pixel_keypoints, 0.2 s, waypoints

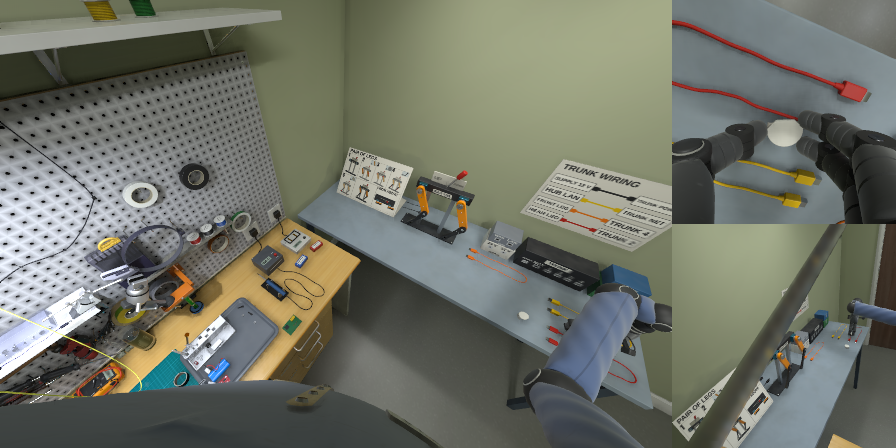R 931 425 853, 0 60 80, -94 -27 20, 31, tips 0 -29 176, 15 24 178, -15 25 178. Base. Camera 959, -1 -69 -73

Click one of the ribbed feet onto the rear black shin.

R772649489748662491738659487t500509498i500497499m500493499 B500500500
